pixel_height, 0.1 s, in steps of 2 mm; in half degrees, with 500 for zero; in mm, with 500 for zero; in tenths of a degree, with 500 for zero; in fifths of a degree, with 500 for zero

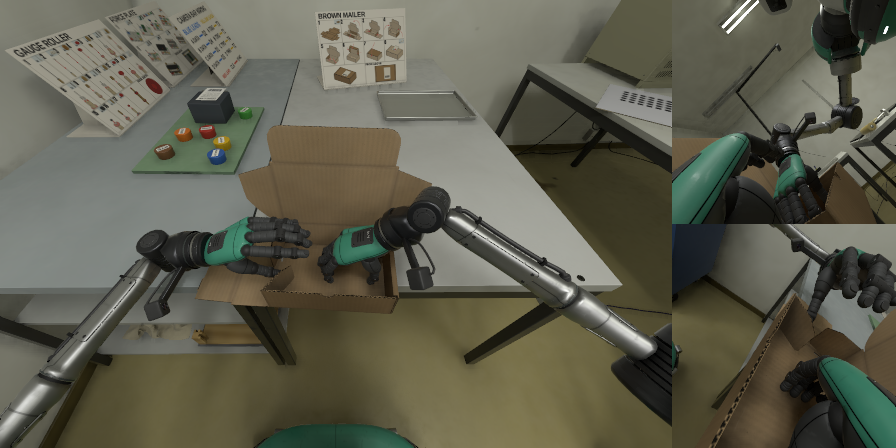R 30 450 249, 0 100 0, -100 0 10, 66, tips 15 7 124, 21 88 125, 4 88 125, -13 90 122, -28 92 108. L -82 368 234, 87 50 5, -50 86 12, 96, tips 15 11 123, 21 -104 125, 4 -106 126, -13 -107 122, -28 -105 102. Base. Head 0 34. Camera 1186, 0 75 66, 100 0 0

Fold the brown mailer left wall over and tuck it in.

R350280363499500499502t500499500i500501500m500501501r500500500l500500500 L266256411499484503500t501501500i500498500m500500500r500500500l500501501 B500500500
